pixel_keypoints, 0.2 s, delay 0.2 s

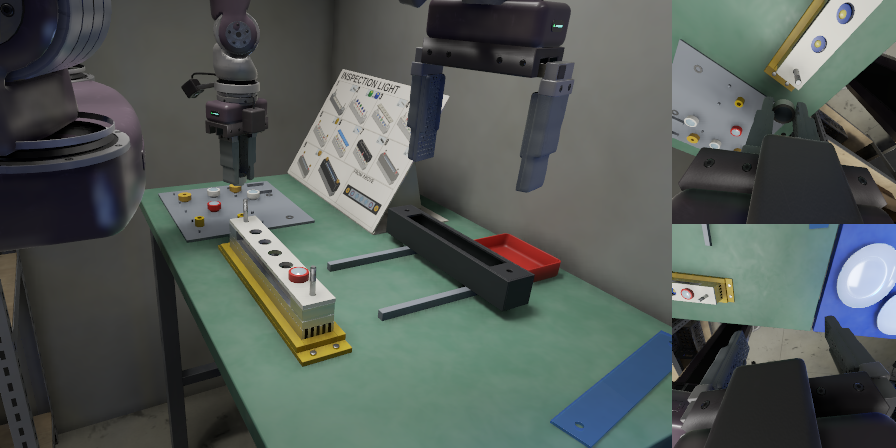R 115 -55 432, -5 92 39, 71 31 -63, 94. L -164 -85 865, -6 92 40, -56 30 -77, 26. Base. Camera 405, 5 -92 -39

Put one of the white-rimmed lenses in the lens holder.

R660171498579379502702428495 L426336388421455406432451382 B500500500
